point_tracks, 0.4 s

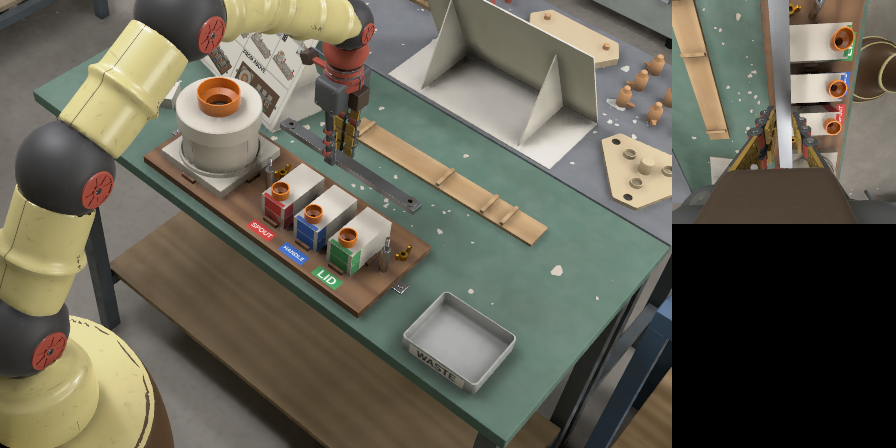R 2 -133 1703, -6 66 75, -65 54 -53, 23. Camera 1316, 6 -66 -75
0: (340.5, 98.1, 1.613)
1: (343.9, 143.0, 1.714)
2: (328.2, 154.9, 1.691)

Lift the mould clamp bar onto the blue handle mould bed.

0: (346.8, 105.1, 1.651)
1: (348.2, 149.7, 1.749)
2: (336.8, 158.6, 1.733)
